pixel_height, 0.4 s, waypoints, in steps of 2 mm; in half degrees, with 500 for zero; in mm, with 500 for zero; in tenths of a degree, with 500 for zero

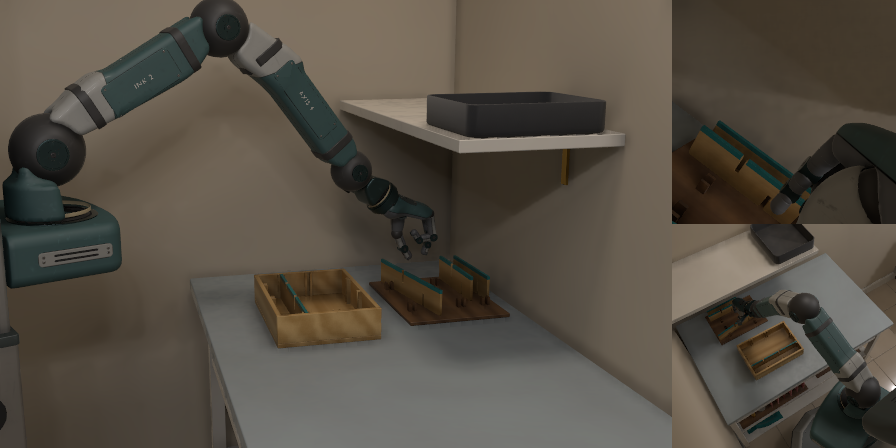R 158 443 1695, 14 97 21, 94 -19 27, 9, tips 15 29 124, 16 63 126, 6 44 74. Base. Camera 1350, 0 22 97, 100 0 0

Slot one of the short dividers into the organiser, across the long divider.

R449250447507502494491t500511497i501490497m500500496
